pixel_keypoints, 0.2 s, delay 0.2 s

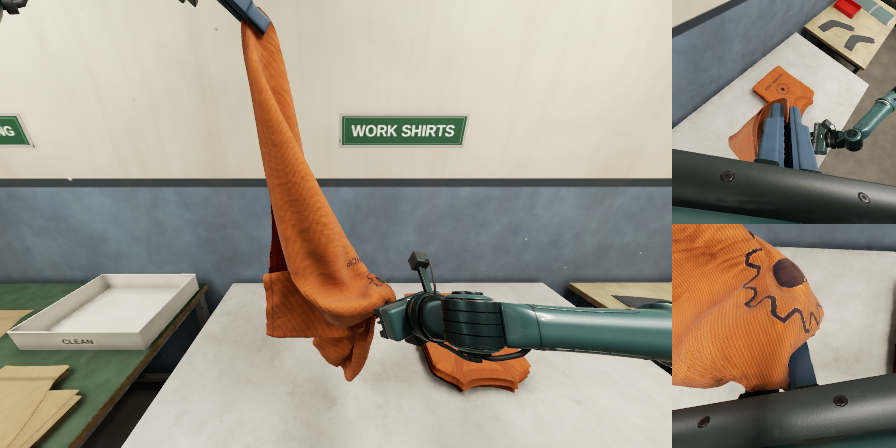R 92 177 463, -35 27 90, 90 -16 40, 9. L -110 -284 317, 72 38 58, 50 30 -81, 3. Base. Head 0 22. Camera 1471, 0 -93 -37

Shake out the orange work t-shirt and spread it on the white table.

R583634500539628502548623497 L323099499424194494420206505 B500500500 E500501
